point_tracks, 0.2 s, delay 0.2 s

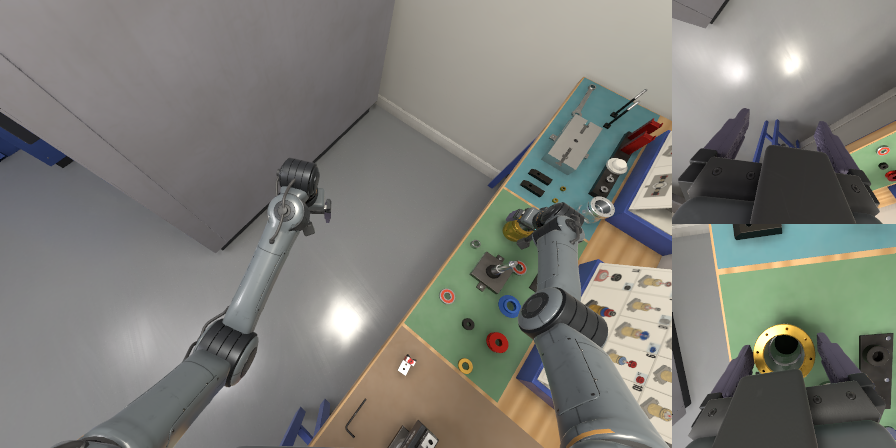R 622 5 923, 20 8 98, 81 55 -21, 90. L -75 -21 772, 0 36 93, 100 2 -1, 94. Base. Camera 929, 0 -36 -93
0: (542.7, 221.3, 0.806)
1: (508.0, 215.4, 0.935)
2: (539.7, 233.6, 0.912)
10: (303.0, 195.7, 0.660)
11: (328.3, 215.9, 0.771)
12: (287.0, 215.1, 0.772)
base: (0.000, 0.000, 0.000)

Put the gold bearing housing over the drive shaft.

0: (542.7, 221.5, 0.806)
1: (513.6, 218.8, 0.931)
2: (533.7, 230.4, 0.916)
10: (303.0, 195.8, 0.660)
11: (328.3, 215.9, 0.771)
12: (287.0, 215.1, 0.772)
